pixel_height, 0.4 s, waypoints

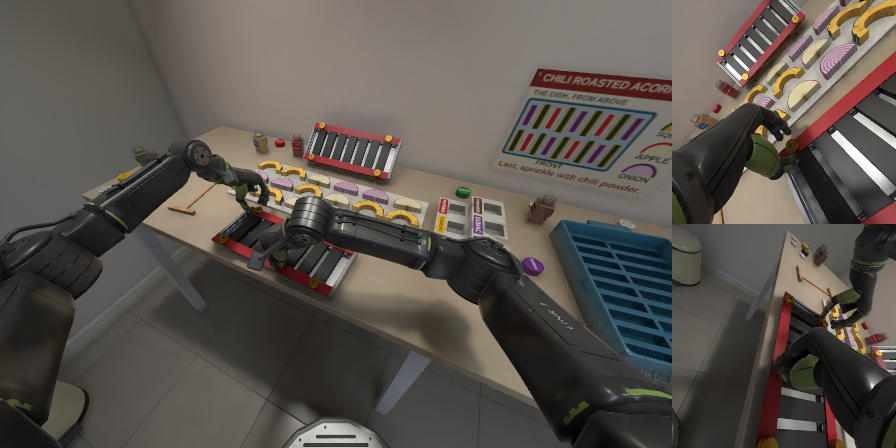R -133 470 349, -1 100 0, -76 0 65, 0, tips 15 48 122, 23 46 123, 5 47 124, -10 43 56, -22 42 51. L -234 452 547, 0 100 0, -61 0 -79, 32, tips 19 -24 124, 24 -71 125, 5 -69 125, -10 -42 58, -22 -40 53. Base. Head 0 44. Camera 511, 0 69 72, 100 0 0

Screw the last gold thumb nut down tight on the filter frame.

R281267028500500498500t505527484i496488494m499487492r500499501l500500501 L232215082500474501505t498503500i500498500m500497500r500501506l500501504 B500500500 E503500
